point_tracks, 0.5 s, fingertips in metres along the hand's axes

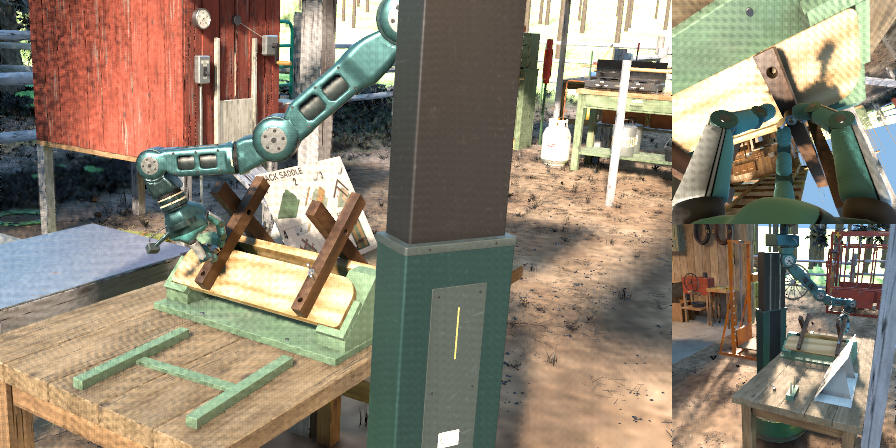R -277 56 1760, 37 56 74, -17 -75 64, 24, tips 0 -21 152, 18 10 152, -17 10 152. Base. Camera 641, 4 -97 -25
0: (183.1, 218.0, 1.671)
1: (211.4, 255.8, 1.746)
2: (210.1, 240.5, 1.774)
3 thumb: (0.000, -0.021, 0.152)
4 index: (0.018, 0.010, 0.152)
5 middle: (-0.017, 0.010, 0.152)
base: (0.000, 0.000, 0.000)

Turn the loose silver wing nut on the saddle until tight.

0: (181.1, 219.2, 1.673)
1: (205.4, 257.7, 1.751)
2: (212.0, 240.8, 1.773)
3 thumb: (0.000, -0.021, 0.153)
5 middle: (-0.018, 0.010, 0.152)
